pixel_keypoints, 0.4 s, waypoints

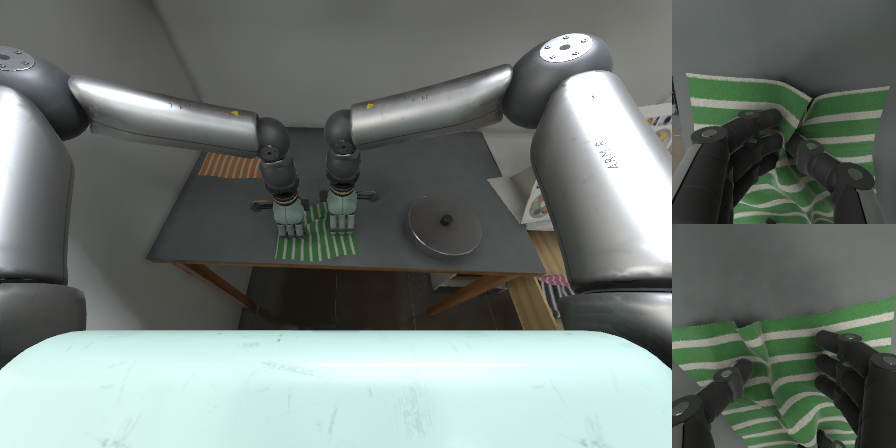R 15 -11 677, 0 53 85, 3 85 -53, 55, tips 0 -37 145, 23 36 147, 0 36 147, -23 35 147. L -121 16 668, 0 56 83, 0 -83 56, 0, tips 0 10 145, 23 -11 146, 0 -8 145, -23 -11 147. Base. Head 0 58. Camera 1375, 0 -53 -85

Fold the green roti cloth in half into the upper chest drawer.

R505459515503483509504510517t500501500i500499500m500499500r500499500 L452470503459505498458510506t500497499i500500501m500505498r500500500 B500500500 E501500
